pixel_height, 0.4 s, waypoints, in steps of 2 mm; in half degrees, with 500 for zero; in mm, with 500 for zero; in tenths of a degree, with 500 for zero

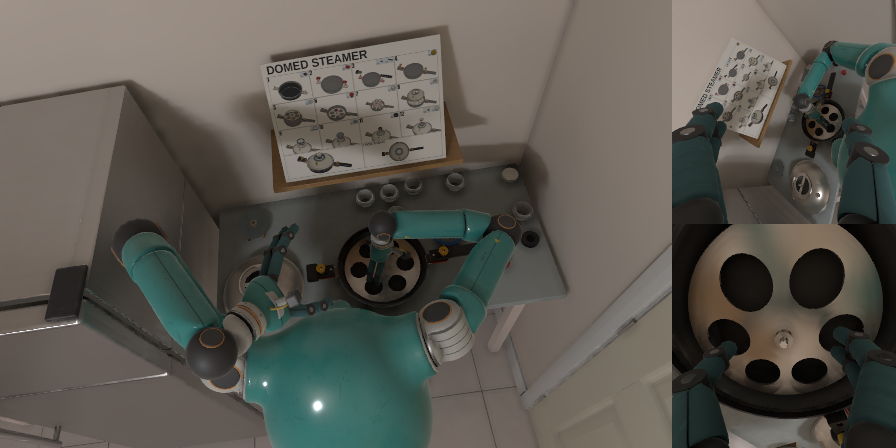R -21 1266 633, -5 100 5, -40 2 -92, 107, tips 0 -63 146, 12 61 147, -12 61 146. L -144 744 369, 47 45 75, 37 68 -64, 126, tips 0 75 145, 12 -74 147, -12 -74 147. Base. Camera 2178, -10 85 52, 99 12 0

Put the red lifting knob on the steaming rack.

R399254478498484500474t500511500i500484500m500483500 L306267717 B500500500
